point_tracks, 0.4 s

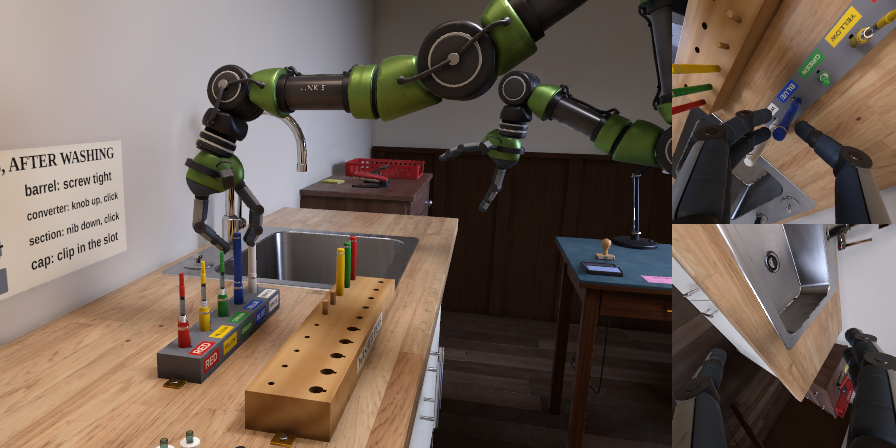R 300 -101 1349, -58 58 57, -53 -80 28, 126, tips 0 -75 146, 12 74 147, -12 74 147. L -165 26 957, 24 93 29, -91 32 -27, 25, tips 0 20 146, 12 -21 147, -12 -22 147. Base. Camera 365, 2 -98 -20
0: (503.2, 145.3, 1.280)
1: (483.6, 204.3, 1.328)
2: (446.4, 155.1, 1.369)
3: (0.000, -0.075, 0.146)
4: (0.012, 0.074, 0.147)
5: (-0.012, 0.074, 0.147)
10: (213.0, 169.2, 0.922)
11: (221.4, 243.4, 0.951)
12: (247.5, 234.6, 0.963)
13: (0.000, 0.020, 0.146)
14: (0.012, -0.021, 0.147)
15: (-0.012, -0.022, 0.147)
base: (0.000, 0.000, 0.000)

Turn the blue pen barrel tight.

0: (503.2, 145.3, 1.280)
1: (483.5, 204.4, 1.328)
2: (446.3, 155.1, 1.369)
10: (228.8, 170.5, 0.900)
11: (232.0, 245.1, 0.935)
12: (238.6, 233.0, 0.973)
13: (0.000, 0.020, 0.145)
14: (0.012, -0.019, 0.147)
15: (-0.012, -0.019, 0.147)
